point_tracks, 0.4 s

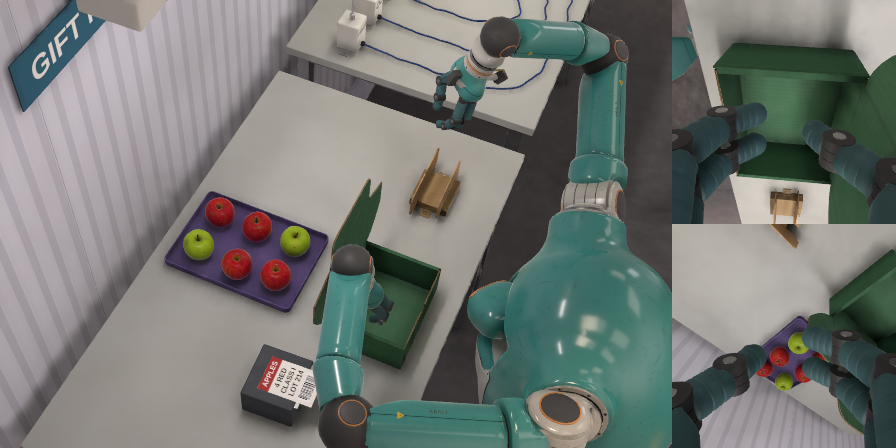R 213 -222 1884, -35 49 80, 32 86 -39, 24, tips 0 -21 145, 12 20 147, -12 20 147. L 58 166 1836, 13 41 90, -91 -32 27, 24, tips 0 21 145, 12 -19 147, -12 -19 147. Base. Camera 1763, 4 -60 -80
0: (469.6, 75.0, 1.789)
1: (437.5, 103.0, 1.893)
2: (445.6, 120.9, 1.876)
3: (0.000, -0.021, 0.145)
4: (0.012, 0.020, 0.147)
5: (-0.012, 0.020, 0.147)
10: (358.0, 287.0, 1.727)
11: (354.4, 304.6, 1.842)
12: (374.9, 312.2, 1.830)
13: (0.000, 0.021, 0.145)
14: (0.012, -0.019, 0.147)
15: (-0.012, -0.019, 0.147)
base: (0.000, 0.000, 0.000)

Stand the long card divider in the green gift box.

0: (451.8, 85.1, 1.806)
1: (420.9, 108.6, 1.913)
2: (431.7, 126.7, 1.902)
3: (0.000, -0.021, 0.146)
10: (358.1, 286.9, 1.727)
11: (354.2, 304.4, 1.841)
12: (374.9, 312.2, 1.829)
13: (0.000, 0.022, 0.145)
14: (0.012, -0.020, 0.146)
15: (-0.012, -0.020, 0.146)
